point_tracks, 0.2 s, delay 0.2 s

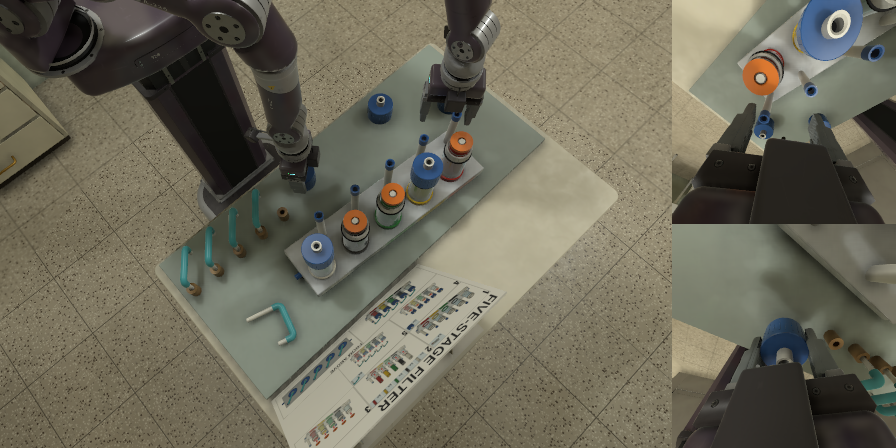R -75 -109 1035, 5 32 94, -14 94 -31, 59. L 218 -217 931, 3 33 95, -99 -10 7, 77. Base. Camera 1854, -4 -32 -95
0: (293.8, 148.0, 0.922)
1: (303.9, 157.9, 1.048)
2: (298.1, 190.1, 1.023)
10: (457.7, 75.9, 0.817)
11: (420.3, 111.5, 0.934)
12: (469.4, 115.5, 0.928)
base: (0.000, 0.000, 0.000)

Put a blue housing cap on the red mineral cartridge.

0: (306.2, 145.2, 0.822)
1: (315.8, 158.9, 0.946)
2: (309.7, 190.0, 0.925)
10: (465.0, 52.3, 0.870)
11: (434.5, 102.7, 0.975)
12: (469.1, 77.8, 0.991)
